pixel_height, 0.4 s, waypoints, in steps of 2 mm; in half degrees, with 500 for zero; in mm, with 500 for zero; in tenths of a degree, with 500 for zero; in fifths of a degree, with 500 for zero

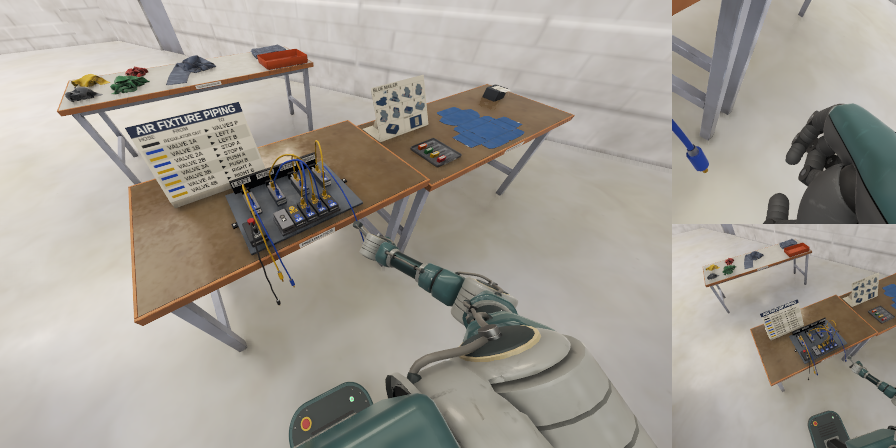R 168 784 493, -13 98 15, 82 3 57, 16, tips 17 25 106, 17 69 107, 6 43 75, -10 40 66, -22 39 60. Base. Head -23 50. Camera 1563, 0 77 63, 100 0 0

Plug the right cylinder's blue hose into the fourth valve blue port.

R374254373500500500501t500500500i500500500m500500501r500500500l500500500 B500500500 E500499
